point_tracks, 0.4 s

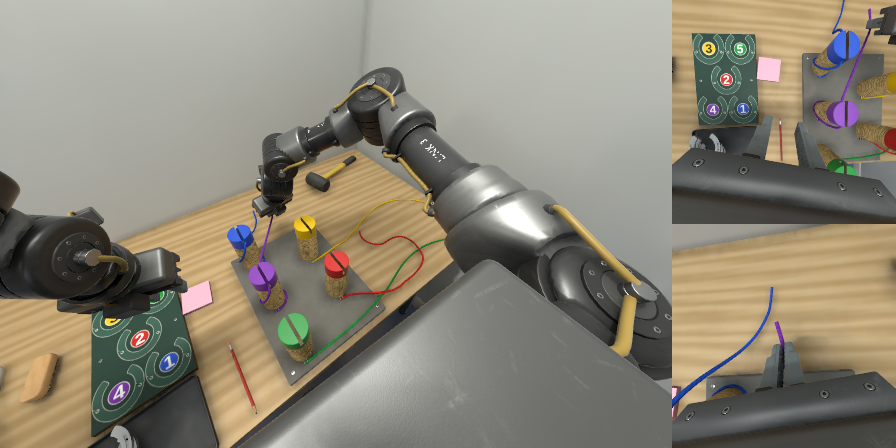R -218 -39 746, -34 32 89, 72 -51 46, 5. L -287 113 381, -13 41 90, 92 -28 26, 32. Base. Camera 1428, 0 -67 -74
0: (272.7, 195.9, 0.639)
1: (266.3, 213.1, 0.740)
2: (272.6, 209.5, 0.751)
10: (111.3, 275.4, 0.272)
11: (182.9, 284.2, 0.387)
12: (148.6, 295.2, 0.374)
base: (0.000, 0.000, 0.000)

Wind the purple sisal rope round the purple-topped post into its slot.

0: (273.3, 195.9, 0.642)
1: (267.3, 212.6, 0.744)
2: (272.6, 209.6, 0.754)
10: (93.8, 274.4, 0.267)
11: (172.1, 284.4, 0.381)
12: (136.8, 295.0, 0.368)
